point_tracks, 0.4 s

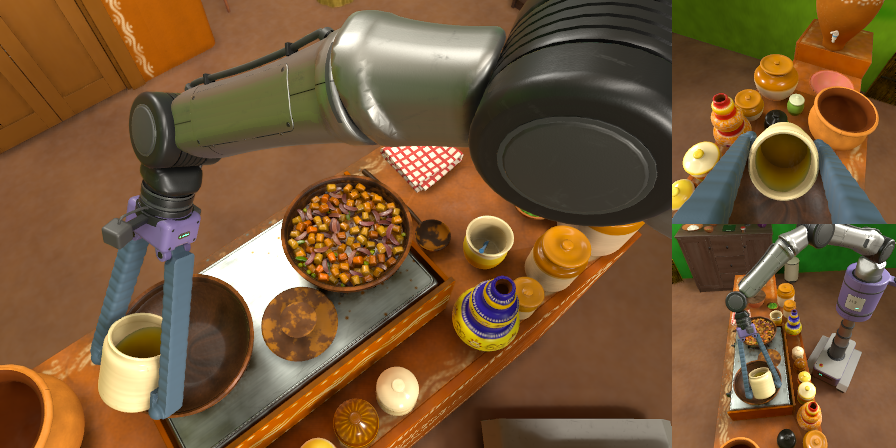R -308 232 760, -31 83 47, -80 -49 35, 110. Camera 1044, -7 -49 -87
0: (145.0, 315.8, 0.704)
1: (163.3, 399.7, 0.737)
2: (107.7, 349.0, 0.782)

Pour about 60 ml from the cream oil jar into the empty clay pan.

0: (147.3, 312.2, 0.722)
1: (151.2, 398.3, 0.741)
2: (102.2, 349.8, 0.784)
